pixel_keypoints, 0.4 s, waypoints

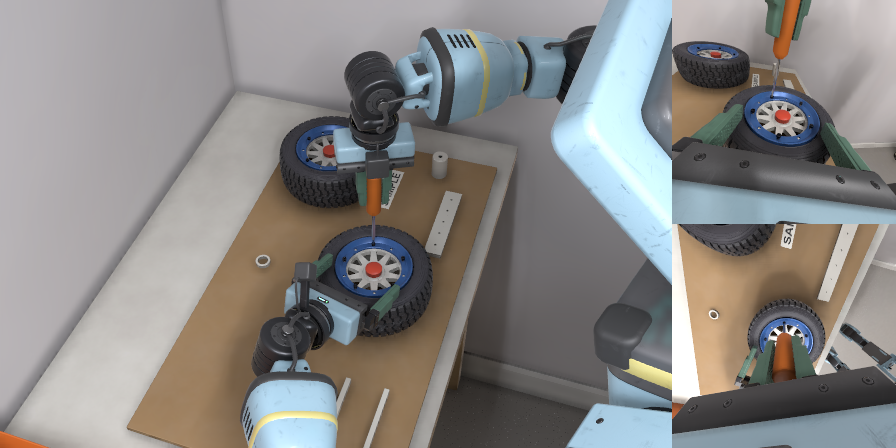R 57 -44 1245, 3 68 73, 99 -10 5, 23. L 35 83 1253, 53 -43 73, 84 38 -39, 110. Base. Camera 1078, -4 -68 -74

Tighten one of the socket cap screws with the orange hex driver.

R537371503525457506548462500 L479640503558607503488557503 B500500500
